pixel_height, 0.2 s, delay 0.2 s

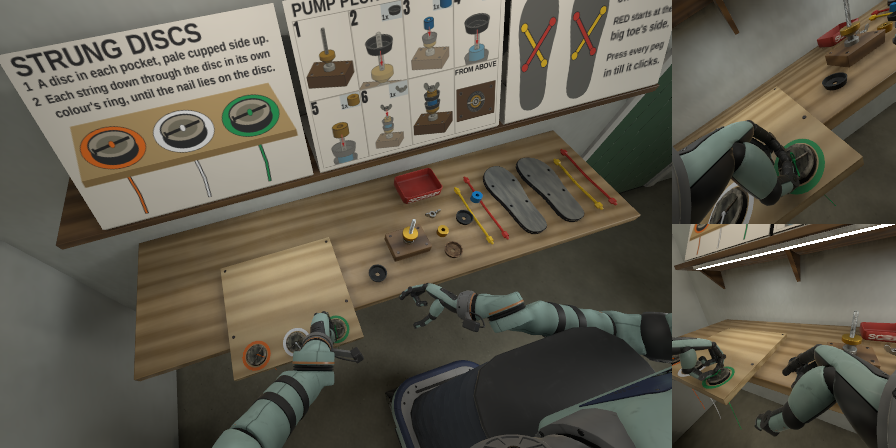R 141 739 230, -71 65 -28, -36 0 93, 39, tips 13 4 105, 12 75 105, 5 37 62. L -46 798 201, 24 97 8, 31 0 -95, 0, tips 16 -32 90, 17 -42 92, 6 -37 55. Base. Camera 802, -4 84 54, 100 4 0

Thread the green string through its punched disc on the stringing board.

R409309063500500500501t500500500i501500500m500499500 L331329017500500500501t500498499i500504498m500500500 B500500500
